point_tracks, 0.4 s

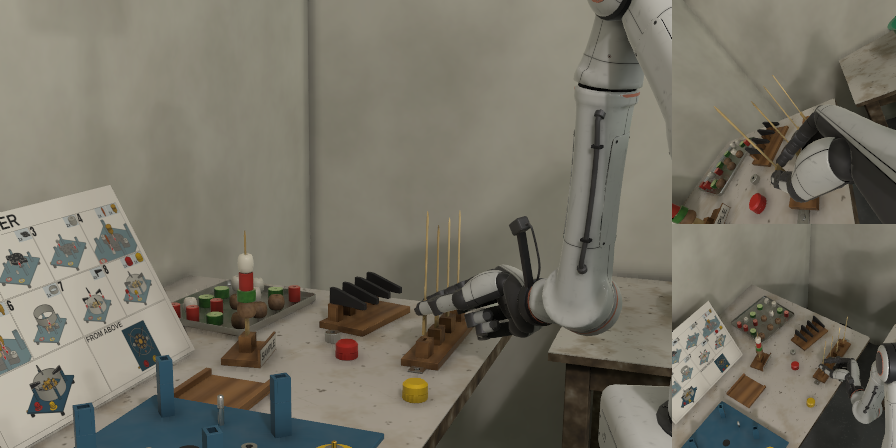R 147 124 1439, -86 26 44, 41 -14 90, 0, tips 21 52 177, 23 81 179, 9 62 96, -14 59 85, -30 57 77. Base. Camera 522, 0 -98 -21
0: (503.3, 285.7, 1.386)
1: (428.1, 305.0, 1.430)
2: (432.3, 302.2, 1.448)
3: (0.021, 0.052, 0.177)
4: (0.023, 0.081, 0.179)
5: (0.009, 0.062, 0.096)
6: (-0.014, 0.059, 0.085)
7: (-0.030, 0.057, 0.077)
base: (0.000, 0.000, 0.000)

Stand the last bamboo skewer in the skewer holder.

0: (504.2, 291.2, 1.386)
1: (428.9, 310.5, 1.429)
2: (433.2, 307.5, 1.448)
3: (0.021, 0.056, 0.176)
4: (0.024, 0.077, 0.177)
5: (0.009, 0.062, 0.095)
6: (-0.014, 0.059, 0.084)
7: (-0.030, 0.057, 0.078)
